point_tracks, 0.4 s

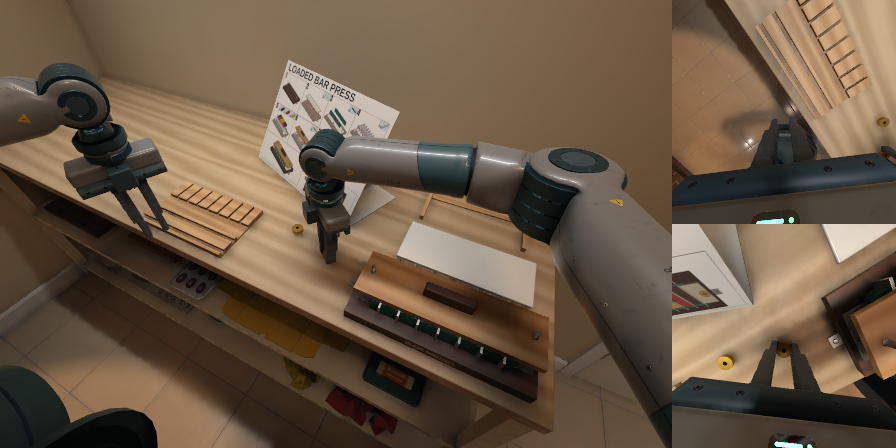R -19 66 700, 0 70 71, 38 66 -65, 25. L -359 5 604, 0 70 72, 80 -43 42, 20. Base. Camera 562, 0 -70 -72
0: (325.6, 213.9, 0.614)
1: (323.2, 244.7, 0.715)
2: (330.4, 258.8, 0.686)
10: (123.8, 176.6, 0.518)
11: (164.2, 221.2, 0.613)
12: (143.2, 229.9, 0.596)
base: (0.000, 0.000, 0.000)

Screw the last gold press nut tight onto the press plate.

0: (327.2, 203.7, 0.590)
1: (325.2, 238.4, 0.687)
2: (331.4, 249.4, 0.665)
10: (146.0, 175.6, 0.531)
11: (184.4, 218.4, 0.627)
12: (159.9, 229.0, 0.606)
